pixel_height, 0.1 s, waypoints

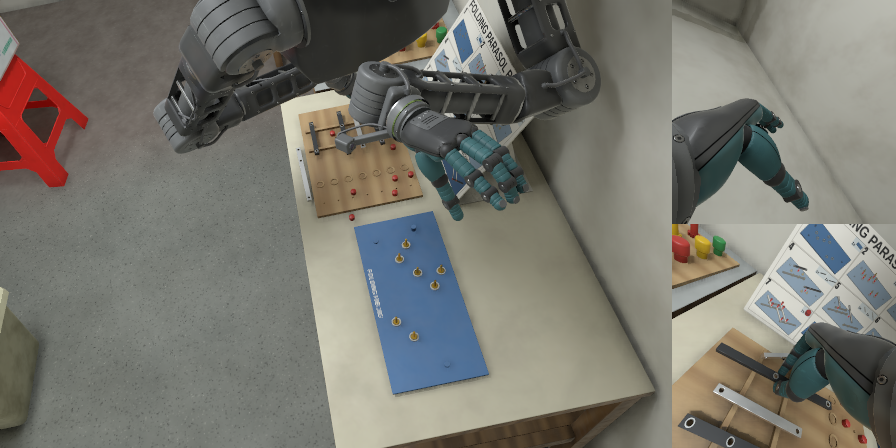R -13 987 1020, 0 100 0, 99 0 17, 3, tips 15 33 124, 16 57 125, 6 44 71, -10 40 63. L 113 543 391, 47 55 -69, -31 84 45, 96, tips 15 12 123, 21 -106 124, 4 -106 125, -13 -107 122. Base. Camera 1048, -9 82 57, 99 11 0

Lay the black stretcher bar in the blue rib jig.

R372114066500500500497t500502499i500498500m500500500r500500501 L476204506500499501500 B500500500
